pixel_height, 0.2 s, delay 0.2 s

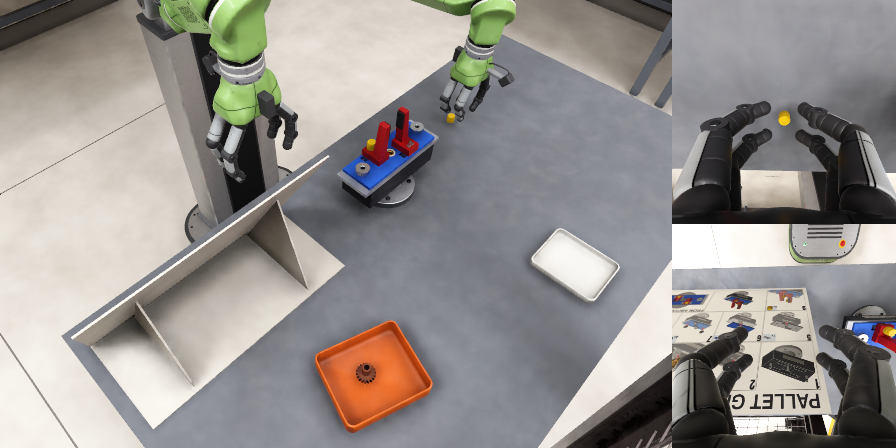R -121 579 580, 0 100 0, 70 0 71, 79, tips 19 -48 146, 18 47 146, -18 48 147, -18 -48 147. L 287 777 924, -4 100 4, -70 0 -71, 29, tips 18 22 147, 18 -23 147, -18 -22 147, -18 22 146. Base. Camera 828, 0 80 60, 100 -1 0

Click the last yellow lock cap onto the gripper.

R255151250500500500501t500500500i500500500m500500500r500500500 L459107048500500500500t500500500i500500500m500500500r500499500 B500500500
